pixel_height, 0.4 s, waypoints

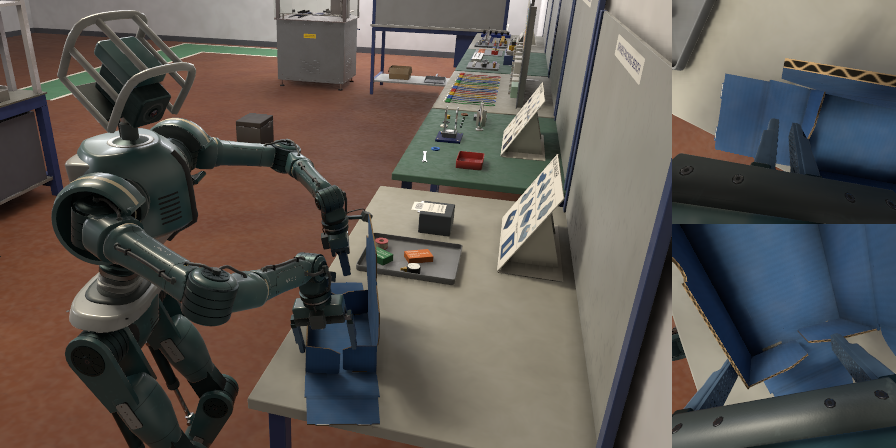R -7 831 1130, 19 98 2, 97 -19 -12, 110. L 39 788 1409, 22 97 2, 2 1 -100, 14. Base. Camera 903, 1 42 91, 100 -1 0

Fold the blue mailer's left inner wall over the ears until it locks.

R326352051500501507499 L343263080501499506492
